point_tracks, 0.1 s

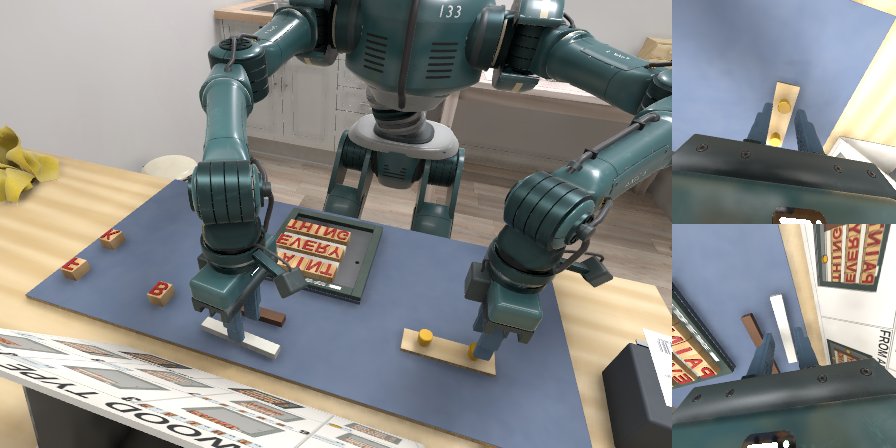R -124 133 490, -7 79 60, -38 54 -75, 28. L 196 151 481, -5 79 61, -28 58 -77, 32. Base. Camera 1248, 5 -79 -61
0: (234.9, 255.4, 0.418)
1: (252.9, 308.0, 0.508)
2: (232.8, 334.5, 0.472)
10: (513.9, 272.9, 0.407)
11: (482.8, 353.1, 0.461)
12: (481.6, 321.0, 0.501)
base: (0.000, 0.000, 0.000)

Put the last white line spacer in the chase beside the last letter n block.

0: (234.1, 257.1, 0.420)
1: (252.3, 309.3, 0.511)
2: (232.2, 335.6, 0.474)
